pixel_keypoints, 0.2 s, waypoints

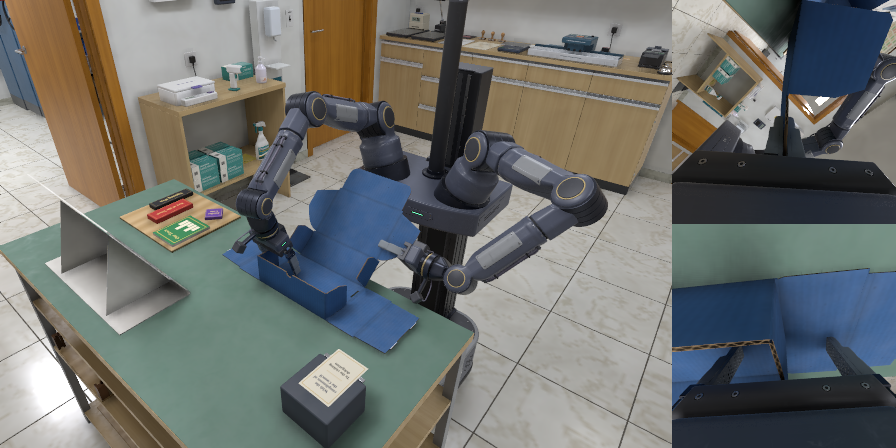R -153 104 1253, 20 68 70, -76 -34 55, 110. L 129 58 1202, -76 -34 55, -43 -37 -83, 2. Base. Camera 770, 0 -85 -53

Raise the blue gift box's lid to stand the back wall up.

R432515503462569507431544502 L583555484542527487544529482 B500500500
